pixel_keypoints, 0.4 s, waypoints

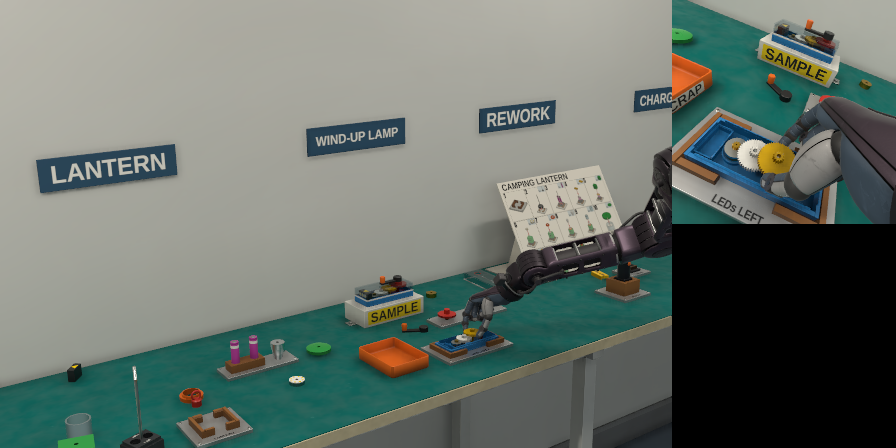R 308 239 1812, -32 95 2, -52 -19 83, 19, tips 12 17 105, 13 61 105, 5 37 53, -8 36 47, -18 35 42. Base. Camera 737, -3 -97 -25

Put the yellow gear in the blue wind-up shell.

R652584501638660504631656497t501515497i502486497m500500500r500500500l500500500 B500500500
